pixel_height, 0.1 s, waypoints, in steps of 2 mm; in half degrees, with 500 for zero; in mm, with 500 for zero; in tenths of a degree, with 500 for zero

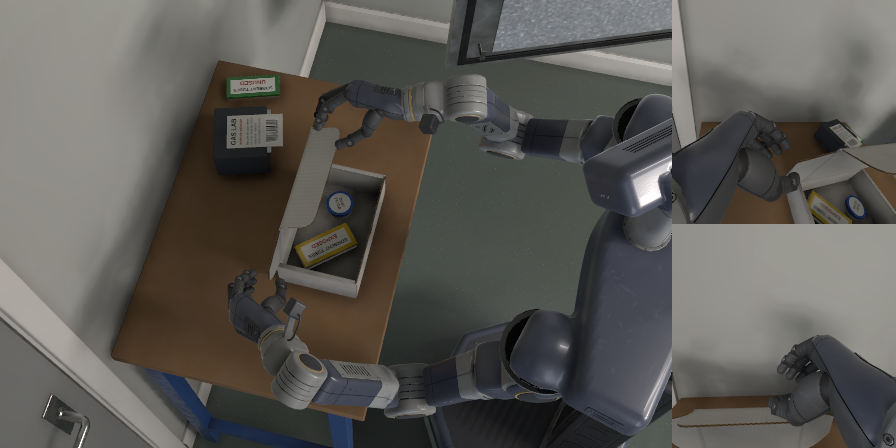R -42 1304 766, -67 67 -32, -71 -46 54, 31, tips 15 24 124, 21 70 125, 4 70 125, -13 71 121, -27 72 109. L -158 1413 538, 19 58 79, 97 2 -24, 32, tips 15 -23 124, 21 -71 126, 4 -71 125, -13 -72 122, -28 -74 110. Base. Camera 2525, -2 91 41, 100 3 0

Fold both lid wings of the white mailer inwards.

R330116593484485489499t500500500i500499500r500500500l500500500 L265280557500500500499t500499500i500500500m500500500r500500500l500500500 B500500500
